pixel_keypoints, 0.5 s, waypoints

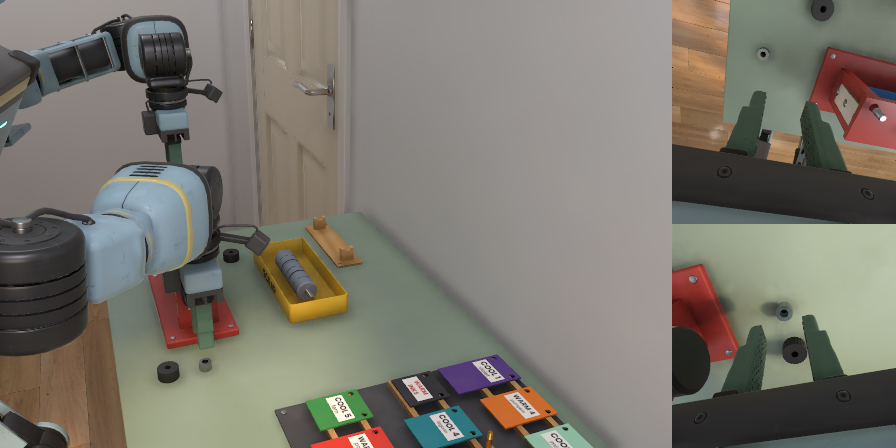R -185 149 933, 0 91 41, 36 38 -85, 33. L -287 -92 1202, 1 91 41, 36 38 -85, 33. Base. Camera 1381, 0 -91 -41

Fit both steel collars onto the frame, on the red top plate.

R359544500364643502372676498 L338398558346495557343479555 B500500500
